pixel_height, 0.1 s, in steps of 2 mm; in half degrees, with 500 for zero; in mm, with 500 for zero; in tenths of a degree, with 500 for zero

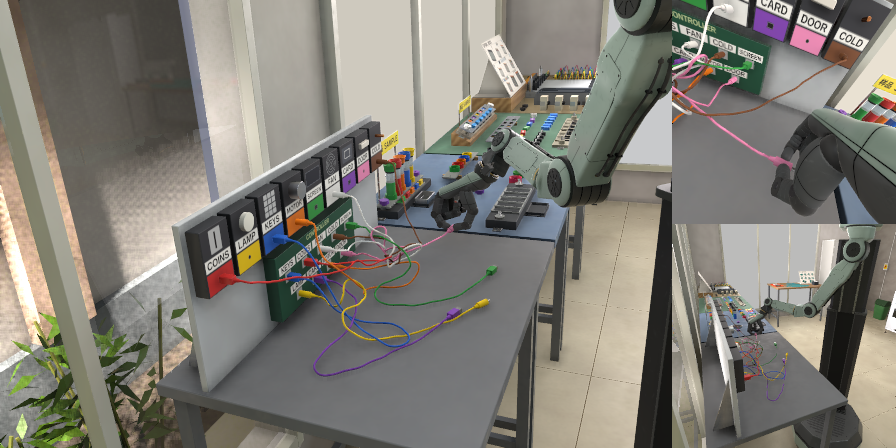R 250 638 1519, -15 97 -22, -81 1 59, 0, tips 23 41 129, 25 66 131, 8 54 76, -13 52 67. Base. Camera 1550, -3 36 93, 100 8 0

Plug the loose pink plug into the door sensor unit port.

R451230455502500499500t503522488i505479486m500500500r500500500 B500500500
